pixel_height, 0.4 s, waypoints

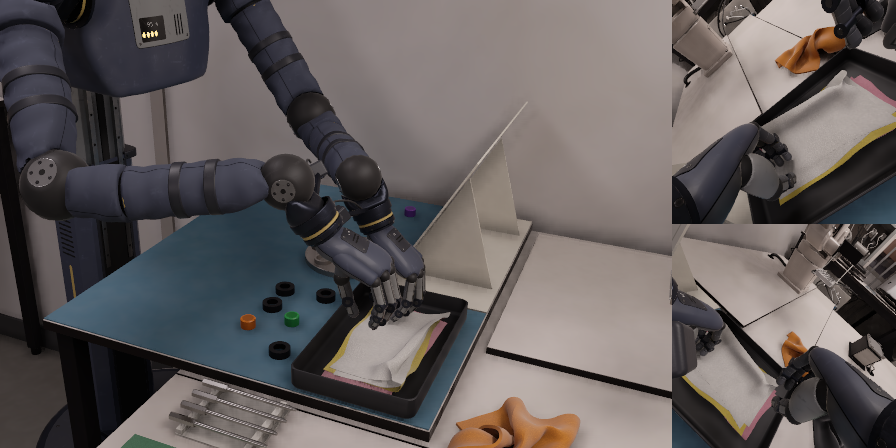R 51 548 919, 1 100 7, 98 0 -19, 16, tips 15 31 125, 21 62 126, 4 63 125, -12 63 122, -28 65 109. L 97 640 1079, -17 98 4, -88 -17 44, 16, tips 15 -31 125, 21 -63 126, 4 -62 126, -12 -63 122, -28 -65 109. Base. Camera 670, 1 41 91, 100 -2 0

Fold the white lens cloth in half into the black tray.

R364309122500500500501t500500500i500500500m500499500r500500500l500500500 L384309028500500500499t500500500i500500500m500500500r500501500l500500500 B500500500
